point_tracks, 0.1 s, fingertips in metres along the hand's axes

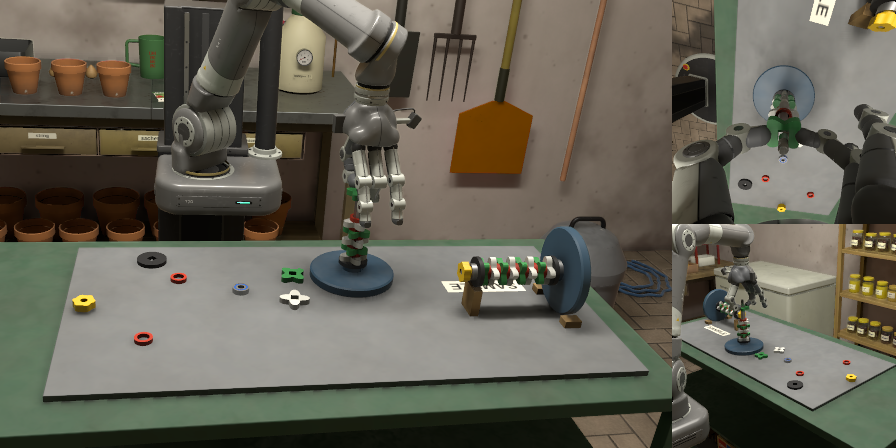R 45 -54 1399, -9 90 42, 35 42 -84, 29, tips 0 -28 158, 30 99 174, 0 24 160, -30 100 174. Base. Camera 713, 9 -91 -41
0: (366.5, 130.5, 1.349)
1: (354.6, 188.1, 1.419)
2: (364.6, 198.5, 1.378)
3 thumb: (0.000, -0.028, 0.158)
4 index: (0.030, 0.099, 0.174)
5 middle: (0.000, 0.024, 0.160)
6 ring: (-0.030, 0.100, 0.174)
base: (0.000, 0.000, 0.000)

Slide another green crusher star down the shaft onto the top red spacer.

0: (364.9, 143.2, 1.358)
1: (354.6, 201.4, 1.422)
2: (361.6, 209.0, 1.393)
3 thumb: (0.000, -0.025, 0.156)
4 index: (0.030, 0.104, 0.172)
5 middle: (0.000, 0.021, 0.159)
6 ring: (-0.030, 0.104, 0.172)
